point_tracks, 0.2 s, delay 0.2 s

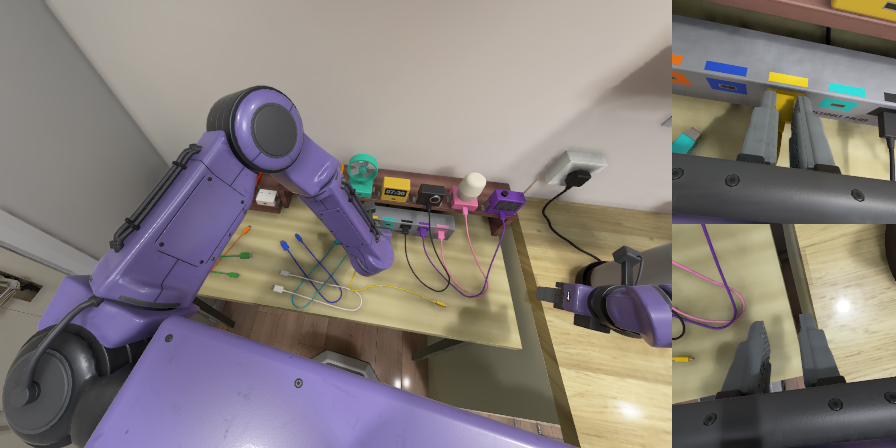R 460 153 539, 10 16 98, 97 21 -13, 28. L 101 6 734, 13 -29 95, 99 14 -9, 16. Base. Head 16 57. Camera 680, 0 -54 -84
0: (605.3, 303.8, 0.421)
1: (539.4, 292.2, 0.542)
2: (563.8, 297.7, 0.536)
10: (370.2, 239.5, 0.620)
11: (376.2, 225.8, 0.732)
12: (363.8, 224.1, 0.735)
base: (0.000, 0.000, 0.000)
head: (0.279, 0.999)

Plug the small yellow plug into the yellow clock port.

0: (563.6, 293.6, 0.442)
1: (515.3, 287.7, 0.563)
2: (538.9, 299.5, 0.549)
10: (370.4, 239.3, 0.606)
11: (378.6, 225.8, 0.718)
12: (361.7, 223.5, 0.722)
